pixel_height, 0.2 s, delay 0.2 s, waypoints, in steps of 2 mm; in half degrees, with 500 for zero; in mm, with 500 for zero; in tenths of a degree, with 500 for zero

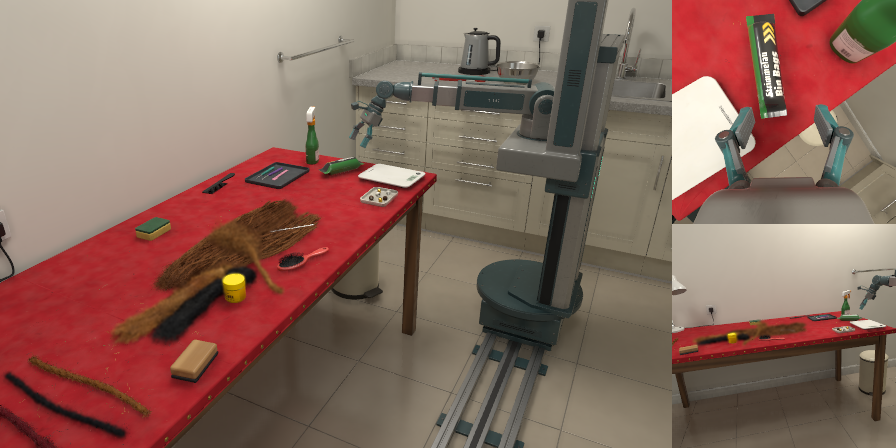R 74 681 2147, -49 86 -15, -46 -11 88, 76. Base. Camera 1539, -1 44 90, 100 2 0

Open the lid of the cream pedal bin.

R365137426496517501463 B500501500
